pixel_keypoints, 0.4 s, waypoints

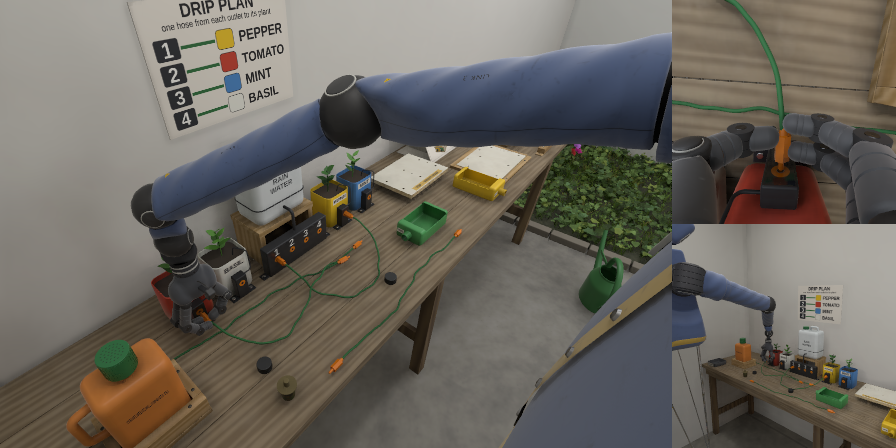R -325 250 937, 9 83 56, -67 46 -58, 5, tips 0 -16 158, 15 8 161, -15 14 160. Base. Camera 1566, -2 -79 -61

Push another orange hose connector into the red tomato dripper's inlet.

R355588508373636505366642510t500519488i500483489m500483491 B500501500
